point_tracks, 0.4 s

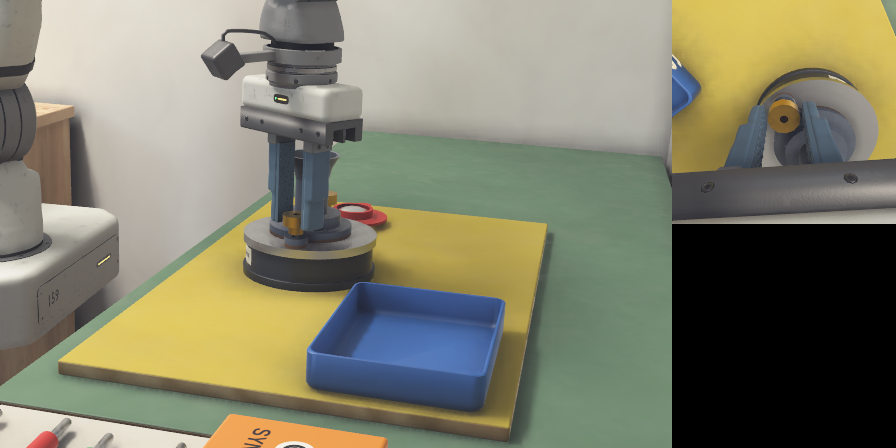R -36 -11 936, -4 96 27, -72 -21 66, 29. Camera 325, 4 -96 -27
0: (300.4, 80.9, 0.904)
1: (315.0, 216.8, 0.920)
2: (277.9, 205.7, 0.952)

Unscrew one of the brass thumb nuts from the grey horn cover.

0: (300.6, 80.0, 0.904)
1: (309.4, 216.9, 0.916)
2: (283.7, 204.2, 0.956)
